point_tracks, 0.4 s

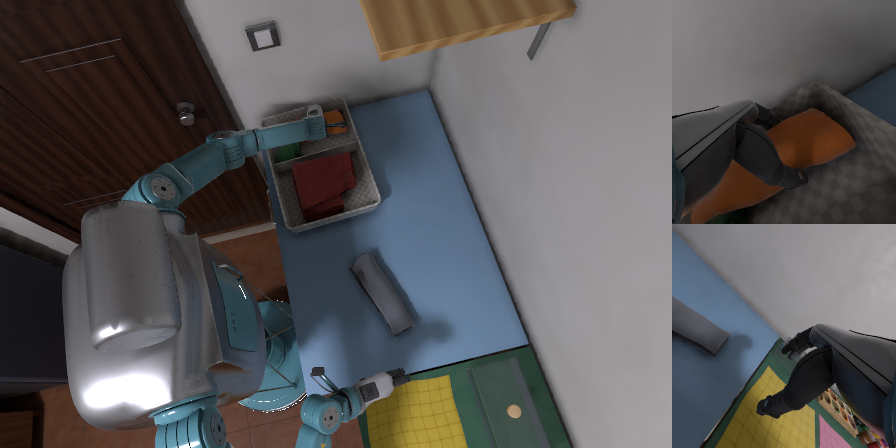R 121 391 1001, 33 27 91, 89 -41 -20, 80, tips 15 -1 124, 21 94 126, 4 94 125. L -47 -354 1447, 21 21 95, 33 90 -27, 67, tips 15 -6 124, 21 -87 125, 5 -88 125. Base. Camera 2044, -7 -37 -93
0: (372.2, 385.0, 0.892)
1: (365.6, 386.9, 1.011)
2: (402.6, 373.5, 0.991)
3: (0.015, -0.001, 0.124)
4: (0.021, 0.094, 0.126)
5: (0.004, 0.094, 0.125)
10: (313.2, 108.3, 1.333)
11: (325.9, 134.7, 1.435)
12: (318.2, 114.5, 1.459)
13: (0.015, -0.006, 0.124)
14: (0.021, -0.087, 0.125)
15: (0.005, -0.088, 0.125)
base: (0.000, 0.000, 0.000)

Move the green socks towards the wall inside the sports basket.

0: (372.2, 384.9, 0.892)
1: (365.6, 386.8, 1.011)
2: (402.6, 373.4, 0.991)
10: (312.5, 106.3, 1.324)
11: (326.2, 134.6, 1.424)
12: (317.4, 111.4, 1.452)
13: (0.015, 0.001, 0.124)
14: (0.021, -0.094, 0.125)
15: (0.004, -0.094, 0.125)
